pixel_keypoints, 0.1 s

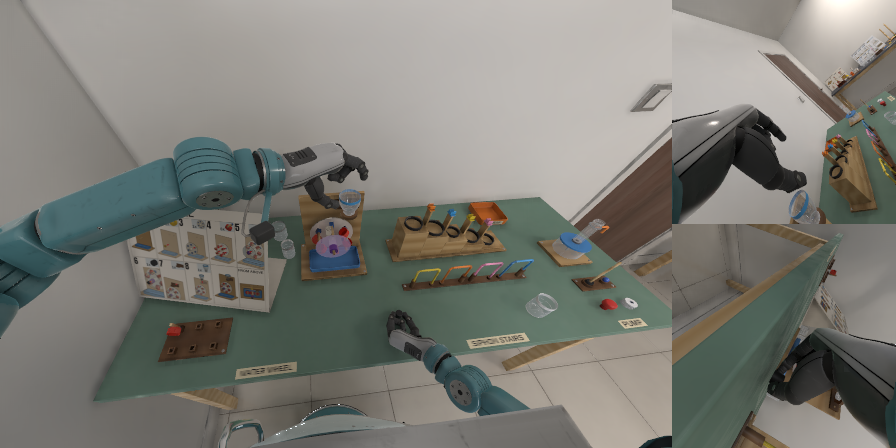R 180 263 642, 10 -37 92, -100 -4 9, 7, tips 16 30 124, 16 60 125, 6 45 65. L 22 -63 408, 50 30 81, -71 69 18, 37, tips 15 -11 125, 15 -83 126, 7 -44 74. Base. Head -6 46. Camera 1446, 0 -69 -72

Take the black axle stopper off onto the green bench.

R569693504564636504557636503t501507498i501494498m500500500 L472392500501462499521432501t500500500i501500500m500500499 B500500500
